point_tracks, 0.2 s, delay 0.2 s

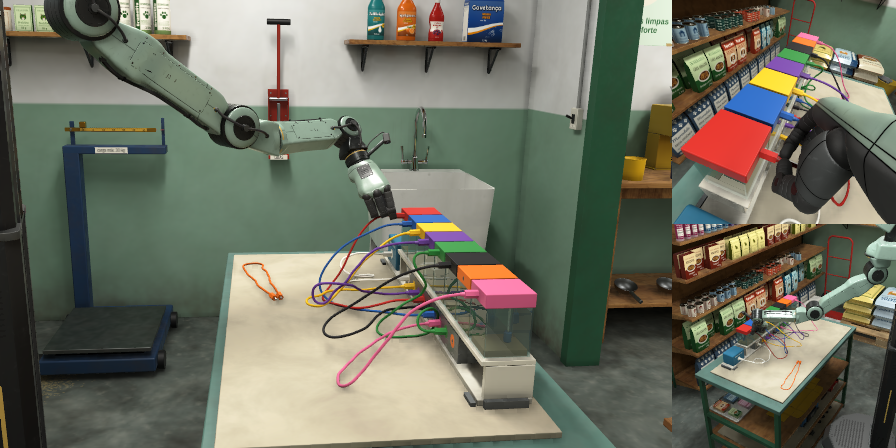R 144 -14 1733, 38 86 33, 13 31 -94, 0, tips 22 45 129, 25 64 132, 9 53 79, -13 50 70. Base. Camera 595, 2 -97 -24
0: (373.8, 176.5, 1.693)
1: (389.5, 216.3, 1.742)
2: (391.1, 218.7, 1.724)
3: (0.022, 0.045, 0.129)
4: (0.025, 0.064, 0.132)
5: (0.009, 0.053, 0.079)
6: (-0.013, 0.050, 0.070)
base: (0.000, 0.000, 0.000)

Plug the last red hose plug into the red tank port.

0: (370.3, 173.2, 1.691)
1: (385.9, 212.9, 1.743)
2: (387.9, 215.8, 1.719)
3: (0.022, 0.038, 0.128)
4: (0.023, 0.074, 0.131)
5: (0.008, 0.052, 0.088)
6: (-0.013, 0.048, 0.080)
